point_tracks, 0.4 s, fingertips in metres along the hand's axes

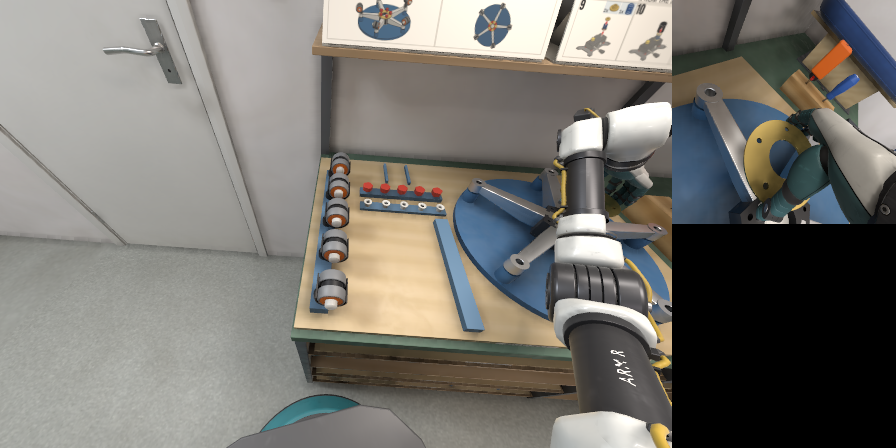R 614 -63 577, -1 64 77, 99 -12 11, 96, tips 15 -18 120, 22 112 121, 4 111 123, -12 107 121, -28 102 104. Base. Head -13 35. Camera 485, 5 -64 -76
0: (634.2, 154.9, 0.485)
1: (565.2, 199.8, 0.571)
2: (606.2, 194.5, 0.584)
3 thumb: (0.015, -0.018, 0.120)
4 index: (0.022, 0.112, 0.121)
5 middle: (0.004, 0.111, 0.123)
6 ring: (-0.012, 0.107, 0.121)
7 little: (-0.028, 0.102, 0.104)
base: (0.000, 0.000, 0.000)
head: (-0.222, 0.614)

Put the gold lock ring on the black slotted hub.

0: (633.0, 167.9, 0.452)
1: (560.9, 214.3, 0.536)
2: (602.0, 206.4, 0.554)
3 thumb: (0.013, -0.013, 0.120)
4 index: (0.020, 0.106, 0.124)
5 middle: (0.004, 0.107, 0.124)
6 ring: (-0.011, 0.103, 0.122)
7 little: (-0.028, 0.103, 0.103)
